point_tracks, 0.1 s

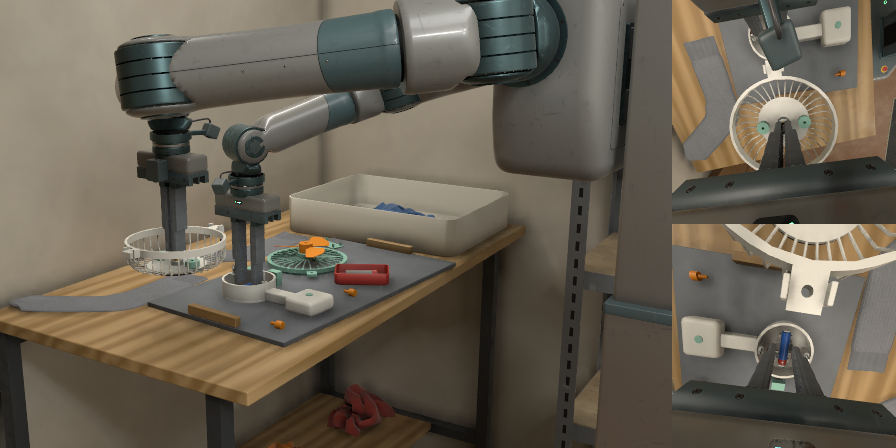R -168 102 1703, 0 97 25, -80 -15 58, 29. L -279 39 1534, 0 97 24, 80 15 -59, 5. Base. Camera 569, 0 -97 -25
0: (246.6, 215.3, 1.673)
1: (257.7, 277.9, 1.689)
2: (238.7, 273.2, 1.718)
10: (171.7, 177.9, 1.505)
11: (179.7, 246.7, 1.527)
12: (169.9, 244.4, 1.542)
base: (0.000, 0.000, 0.000)

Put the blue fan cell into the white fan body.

0: (249.9, 196.9, 1.673)
1: (262.1, 259.8, 1.687)
2: (241.1, 255.0, 1.719)
10: (171.8, 177.6, 1.505)
11: (178.8, 246.2, 1.528)
12: (170.8, 244.3, 1.540)
